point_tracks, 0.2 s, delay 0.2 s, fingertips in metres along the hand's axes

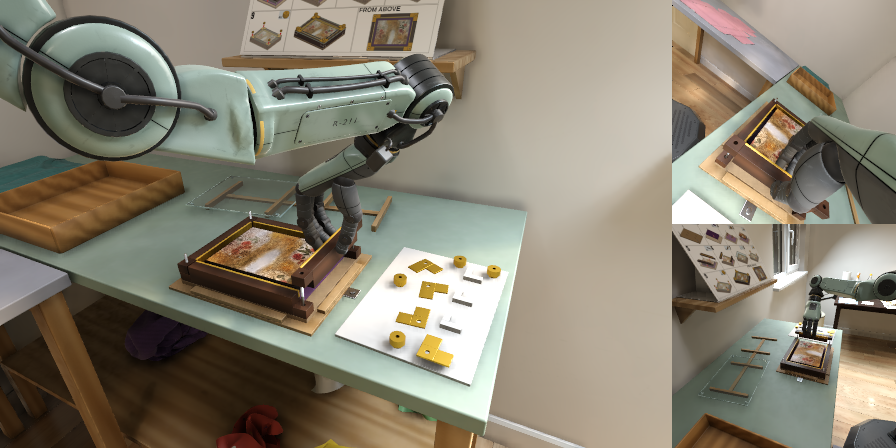R -9 28 647, 4 89 46, -89 -17 42, 17, tips 19 37 149, 28 72 150, 5 73 149, -17 73 145. Base. Camera 411, -3 -89 -46
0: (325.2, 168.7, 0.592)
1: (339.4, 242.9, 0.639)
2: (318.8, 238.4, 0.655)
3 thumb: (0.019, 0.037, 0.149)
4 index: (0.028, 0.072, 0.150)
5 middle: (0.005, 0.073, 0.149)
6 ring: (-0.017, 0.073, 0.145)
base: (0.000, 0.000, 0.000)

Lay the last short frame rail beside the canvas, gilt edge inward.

0: (326.6, 173.0, 0.594)
1: (334.5, 245.5, 0.645)
2: (322.1, 242.4, 0.654)
3 thumb: (0.020, 0.055, 0.143)
4 index: (0.027, 0.060, 0.146)
5 middle: (0.005, 0.069, 0.148)
6 ring: (-0.017, 0.070, 0.145)
